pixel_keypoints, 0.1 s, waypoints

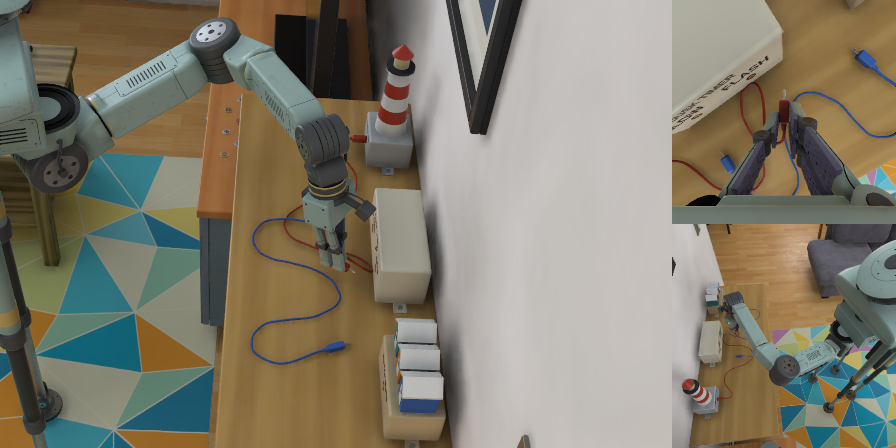R 1 55 1658, 9 77 63, -54 57 -62, 12. Base. Camera 1287, 9 -69 -71

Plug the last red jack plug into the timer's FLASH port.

R496473500505541503504554506 B500500500
